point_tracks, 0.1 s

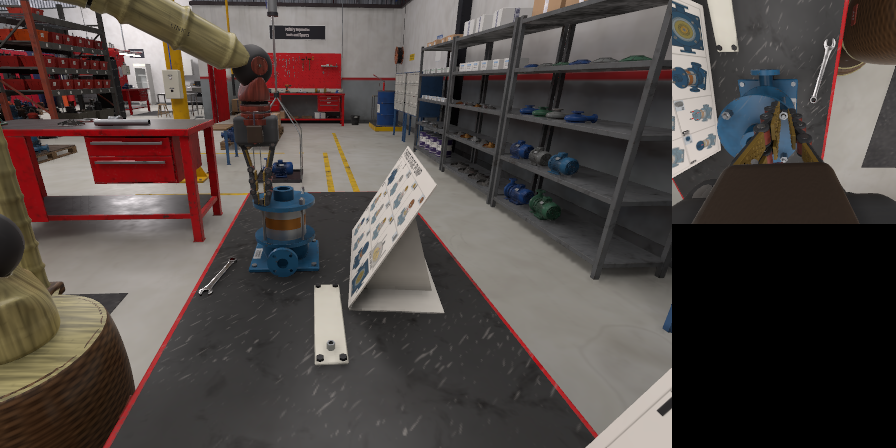R -173 -67 867, 0 93 36, -100 3 -9, 12. Camera 435, 1 -93 -36
0: (256.9, 142.4, 0.823)
1: (267.7, 194.2, 0.868)
2: (254.0, 194.5, 0.866)

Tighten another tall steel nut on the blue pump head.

0: (256.9, 142.3, 0.823)
1: (266.4, 195.0, 0.861)
2: (256.2, 193.6, 0.872)
